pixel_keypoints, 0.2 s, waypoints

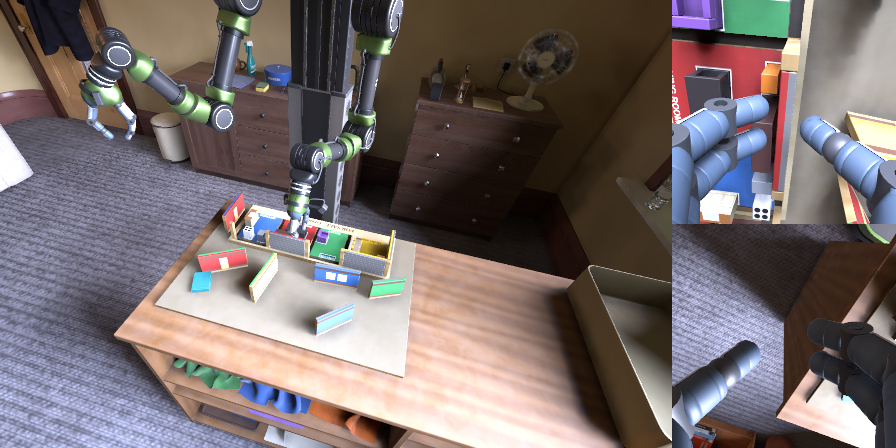R -637 -265 911, -8 73 67, 95 -15 28, 30, tips 0 -24 146, 12 23 146, -12 23 147. L -119 18 976, -9 67 73, -27 69 -67, 20, tips 0 19 146, 12 -18 147, -12 -18 147. Base. Camera 825, 8 -73 -68

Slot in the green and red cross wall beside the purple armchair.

R266300498275364500291362497t500500500i500500500m500500500 L461465498460512502463501495t500500500i500500500m500500500 B500500500
